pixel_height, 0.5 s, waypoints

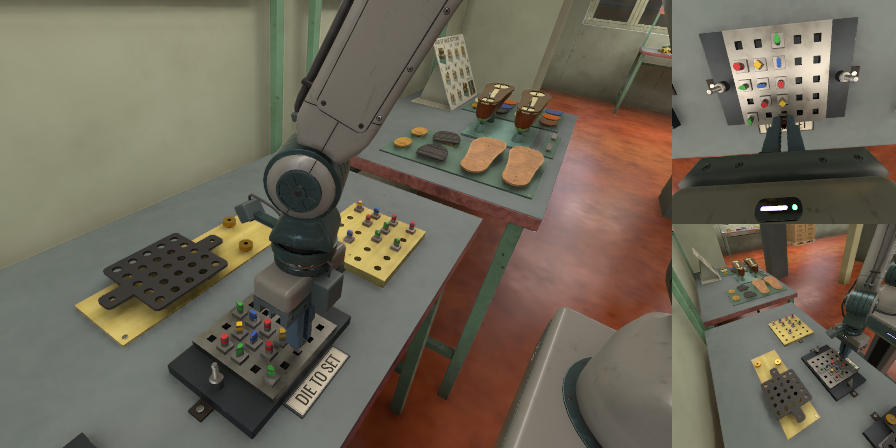R -12 381 321, 0 100 0, 54 0 84, 8. Base. Camera 448, 5 55 83, 100 -9 0

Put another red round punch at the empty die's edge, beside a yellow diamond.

R297334061500500500492 B500500500
